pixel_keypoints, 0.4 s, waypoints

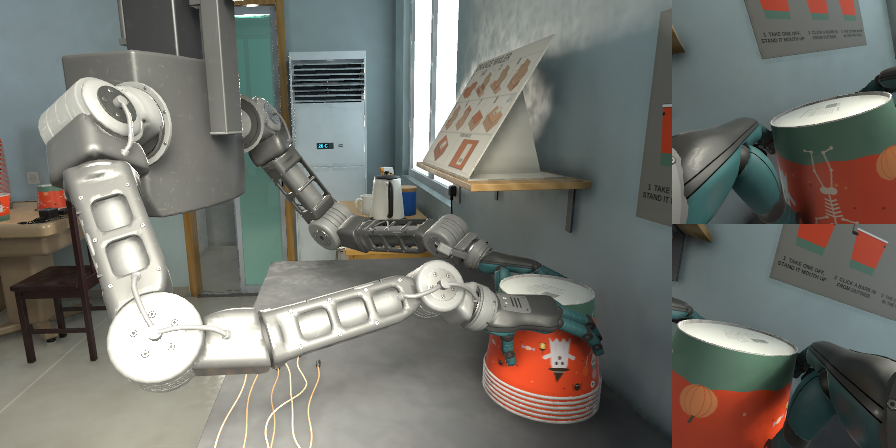R 323 188 685, 52 75 41, 85 -40 -35, 96, tips 15 -12 122, 21 102 125, 4 106 125, -13 107 122. L 365 161 822, 29 91 -29, -84 39 37, 96, tips 14 10 123, 21 -105 124, 4 -106 125, -13 -107 122. Base. Camera 453, -2 -98 -21

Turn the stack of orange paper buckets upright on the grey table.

R681601507675697504745664510t504504501i501489503r500500500 L671540498667646497731616497t504500501i502496498 B499499505
